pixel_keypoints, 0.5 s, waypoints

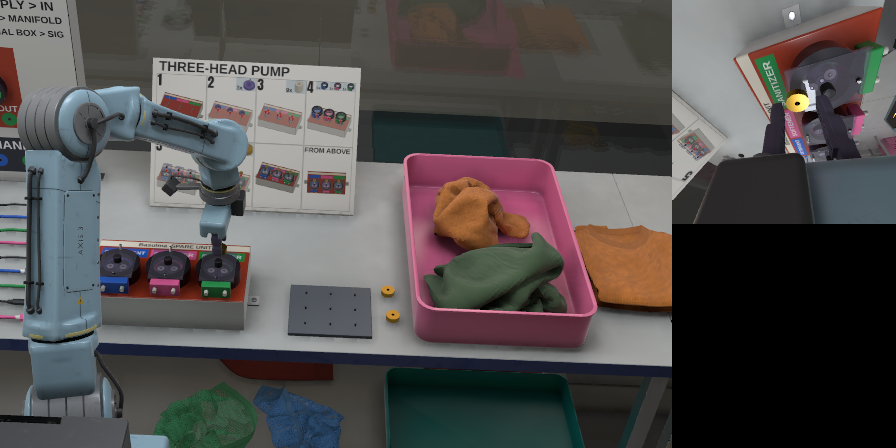R -205 21 1672, -5 79 61, -8 61 -79, 32. Camera 1177, 5 -79 -61

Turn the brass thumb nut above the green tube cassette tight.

R374437496364513489388528503
